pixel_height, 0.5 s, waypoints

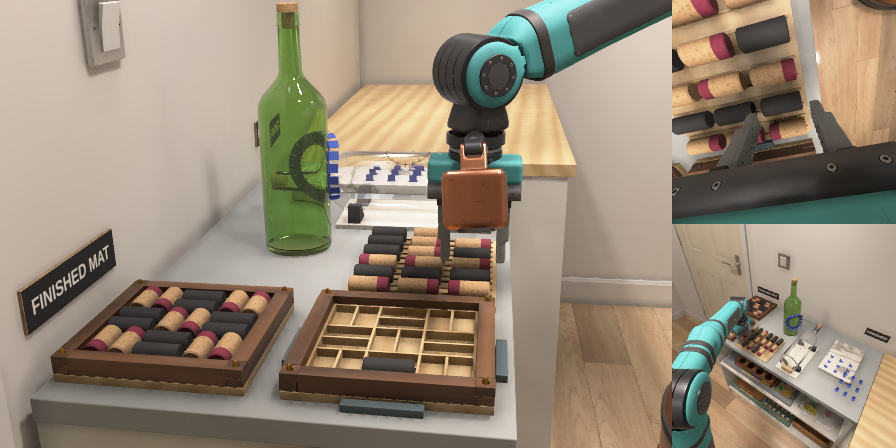R 161 347 918, 0 100 0, 98 0 -20, 57. Camera 405, -1 32 95, 100 3 0

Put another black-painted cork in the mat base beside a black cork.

R472263040500500500500
